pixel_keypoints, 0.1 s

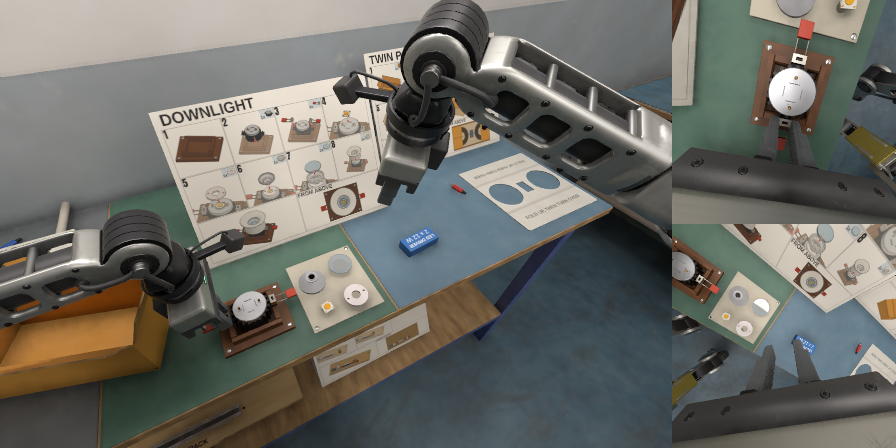R 77 -54 446, -8 46 89, 26 -85 46, 26. L -186 151 496, 15 61 77, 43 66 -61, 15. Base. Head 6 46. Camera 1305, 0 -70 -72

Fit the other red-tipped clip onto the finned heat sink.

R575354501 L347586503389655496384620509 E500500
